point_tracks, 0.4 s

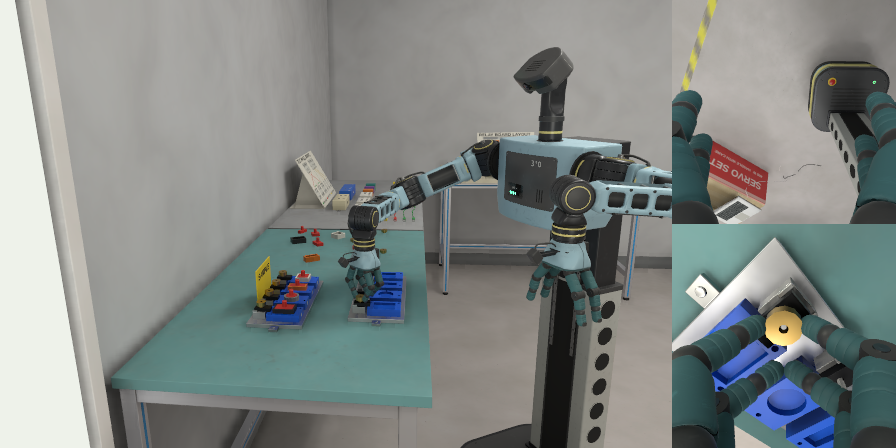R 82 197 1472, 3 97 25, -66 -17 73, 22, tips 19 -19 131, 19 19 131, -19 8 127, -19 -8 127. L 445 158 1027, 3 97 25, -37 -22 90, 112, tips 19 66 131, 19 -66 131, -19 -66 131, -19 66 131. Base. Camera 621, -3 -97 -25
0: (363.4, 252.2, 1.442)
1: (369.3, 294.7, 1.457)
2: (358.9, 290.8, 1.488)
3: (0.019, -0.019, 0.131)
4: (0.019, 0.019, 0.131)
5: (-0.019, 0.008, 0.127)
6: (-0.019, -0.008, 0.127)
10: (566.2, 245.2, 0.997)
11: (537.1, 292.0, 1.086)
12: (588.2, 316.3, 0.968)
13: (0.019, 0.066, 0.131)
14: (0.019, -0.066, 0.131)
15: (-0.019, -0.066, 0.131)
16: (-0.019, 0.066, 0.131)
base: (0.000, 0.000, 0.000)

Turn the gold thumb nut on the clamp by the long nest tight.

0: (365.5, 253.9, 1.427)
1: (365.5, 296.6, 1.444)
2: (366.9, 292.9, 1.470)
3: (0.019, -0.010, 0.128)
4: (0.019, 0.006, 0.127)
5: (-0.019, 0.006, 0.127)
6: (-0.019, -0.006, 0.127)
10: (566.2, 244.9, 0.997)
11: (537.2, 291.9, 1.086)
12: (588.3, 316.1, 0.968)
